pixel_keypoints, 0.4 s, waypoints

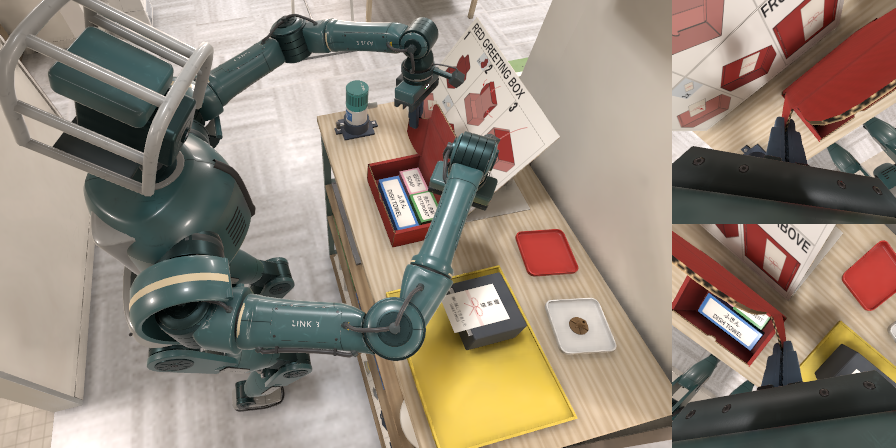R 242 -36 863, 11 36 93, 91 35 -25, 2. L 188 -243 999, 12 59 80, -61 68 -41, 2. Base. Camera 878, -2 -54 -84

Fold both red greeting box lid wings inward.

R615424509607464506613471505 L577286492575354495577347494 B500500500
